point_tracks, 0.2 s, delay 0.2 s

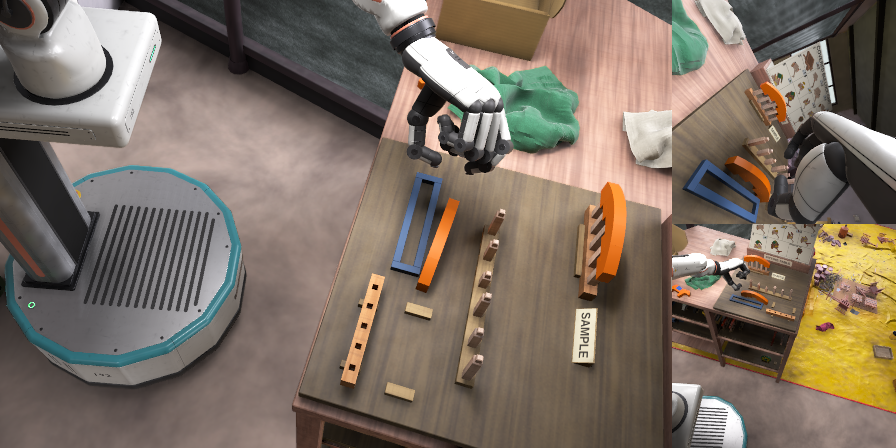R 172 -77 885, -10 92 37, 91 23 -34, 18, tips 24 39 154, 24 95 157, 9 62 105, -14 57 94, -31 56 84. Base. Camera 838, 5 -53 -84
0: (464.3, 90.6, 0.840)
1: (437.6, 168.8, 0.891)
2: (462.7, 173.9, 0.878)
3: (0.024, 0.039, 0.154)
4: (0.024, 0.095, 0.157)
5: (0.009, 0.062, 0.105)
6: (-0.014, 0.057, 0.094)
7: (-0.031, 0.056, 0.084)
base: (0.000, 0.000, 0.000)

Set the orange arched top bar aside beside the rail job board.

0: (463.9, 91.0, 0.840)
1: (437.3, 169.2, 0.891)
2: (462.3, 174.3, 0.878)
4: (0.024, 0.095, 0.156)
7: (-0.030, 0.056, 0.084)
base: (0.006, -0.055, 0.003)
